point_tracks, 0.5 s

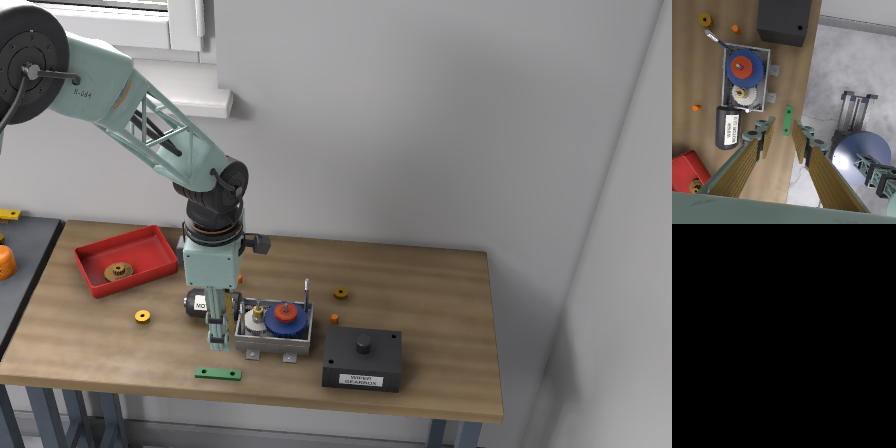R -200 186 1492, -4 75 66, -5 66 -75, 36. Camera 1237, 5 -76 -65
0: (217.6, 280.5, 1.413)
1: (223.7, 317.0, 1.513)
2: (218.8, 340.9, 1.471)

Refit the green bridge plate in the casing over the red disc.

0: (213.9, 311.0, 1.449)
1: (219.2, 345.4, 1.548)
2: (214.3, 369.3, 1.506)
